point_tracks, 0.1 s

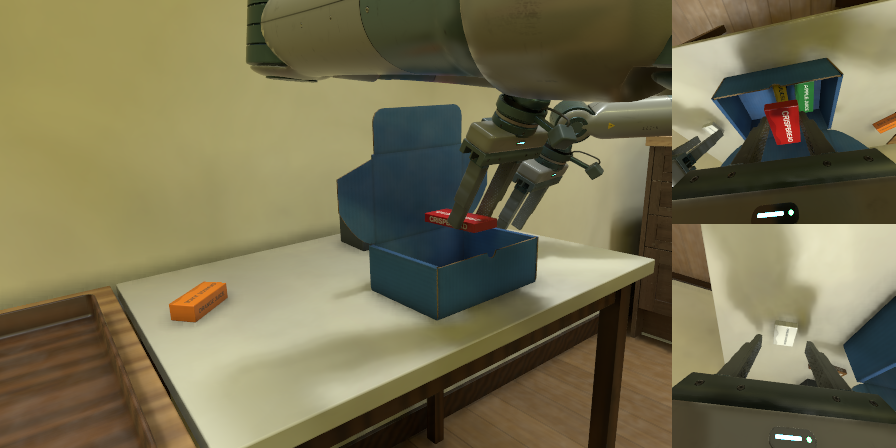R 385 7 1031, -27 79 55, -74 20 -64, 80. L 224 -13 770, -20 78 60, -85 16 -50, 55. Base. Camera 322, -6 -97 -24
0: (534.8, 180.6, 0.965)
1: (518.6, 221.5, 1.064)
2: (496.2, 230.7, 0.999)
10: (498.9, 152.5, 0.698)
11: (453.1, 218.8, 0.751)
12: (485.1, 211.9, 0.788)
base: (0.000, 0.000, 0.000)

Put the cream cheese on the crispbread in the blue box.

0: (534.8, 180.8, 0.965)
1: (518.6, 221.7, 1.064)
2: (496.2, 230.9, 0.999)
10: (518.3, 154.8, 0.735)
11: (473.8, 217.9, 0.788)
12: (501.9, 211.1, 0.825)
